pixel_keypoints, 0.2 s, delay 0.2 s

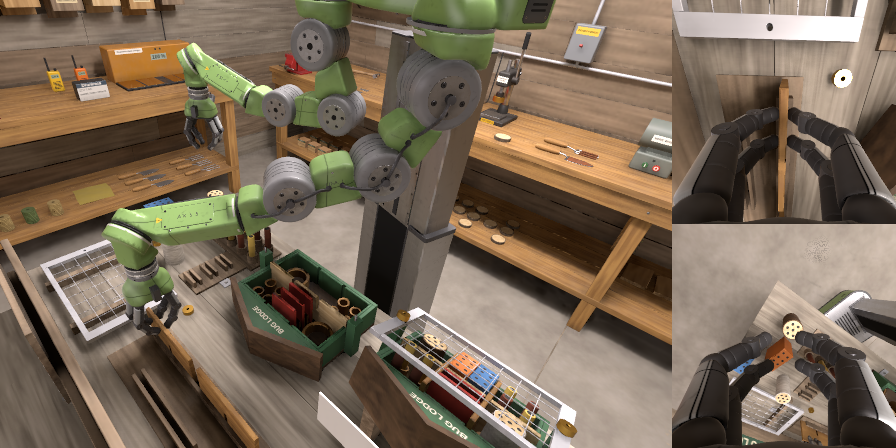R -423 -262 1226, -6 82 57, 99 13 -7, 25, tips 18 -21 146, 18 21 147, -18 21 147, -18 -20 147. L -402 220 852, -7 82 57, 69 -38 62, 7, tips 18 10 147, 18 -13 147, -18 -12 147, -18 11 147. Base. Camera 1581, 7 -82 -57

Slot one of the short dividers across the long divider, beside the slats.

R365324500362377500378380500t500500500i500500500m500500500r500500500 L311586500327639498319647503t500477487i500532481m500532481r500468480 B500500500
